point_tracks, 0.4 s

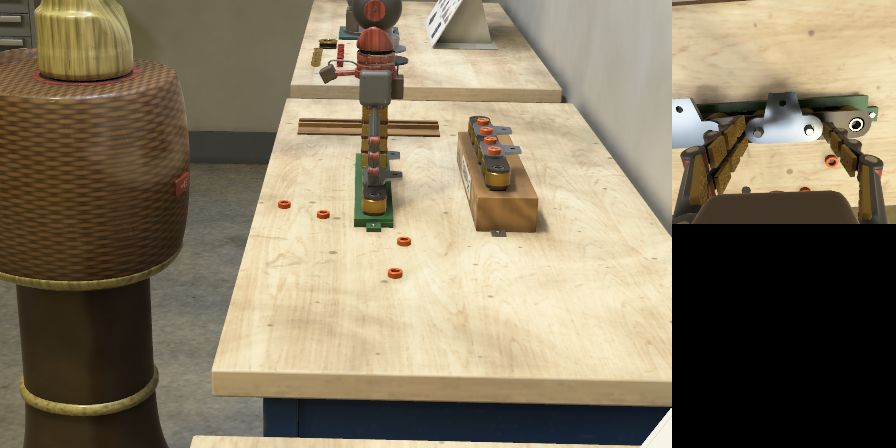R 65 -93 1919, -1 94 34, -4 34 -94, 98. Base. Camera 623, 1 -94 -34
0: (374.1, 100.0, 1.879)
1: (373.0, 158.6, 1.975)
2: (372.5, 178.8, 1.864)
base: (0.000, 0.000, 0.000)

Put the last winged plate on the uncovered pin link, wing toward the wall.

0: (374.0, 100.6, 1.878)
1: (373.1, 158.1, 1.980)
2: (372.5, 180.5, 1.860)
